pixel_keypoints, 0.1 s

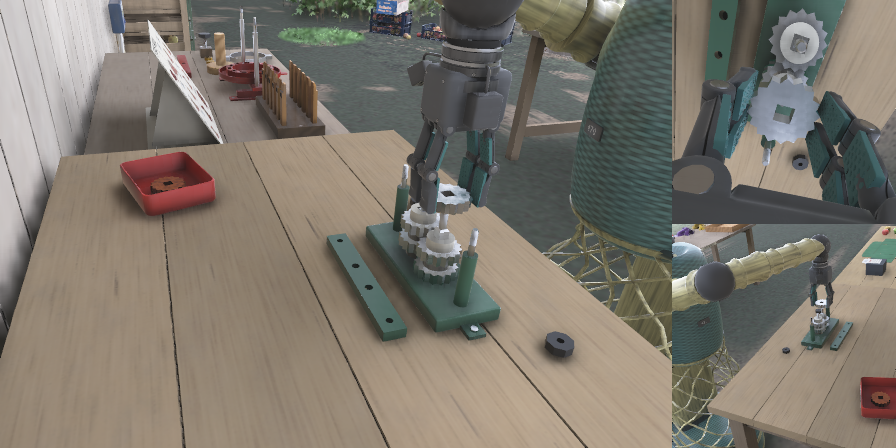R 137 -42 630, -4 86 51, 95 -13 30, 55. Base. Camera 418, 4 -86 -50

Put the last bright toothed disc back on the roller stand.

R626308504586456506633447501 B500500500
